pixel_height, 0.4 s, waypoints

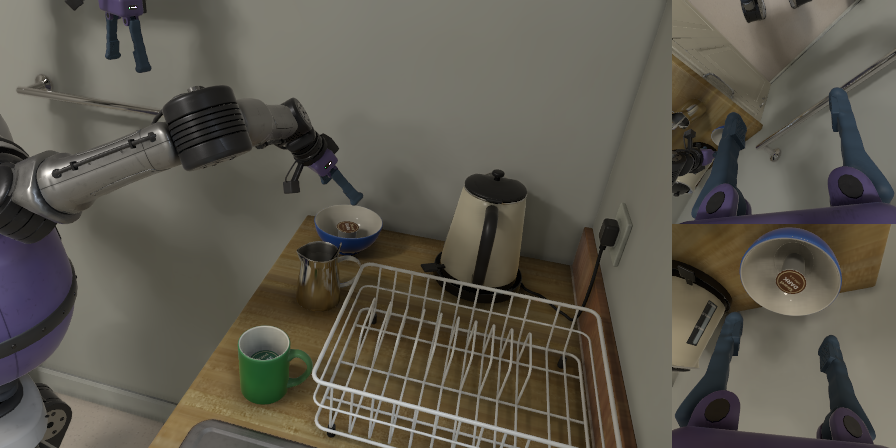R 39 541 1074, 51 78 35, -57 0 82, 92. L -394 319 1144, 0 100 0, -73 0 68, 100. Camera 698, 3 51 86, 100 -6 0

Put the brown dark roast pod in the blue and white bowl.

R330174189500500500508 L126058379
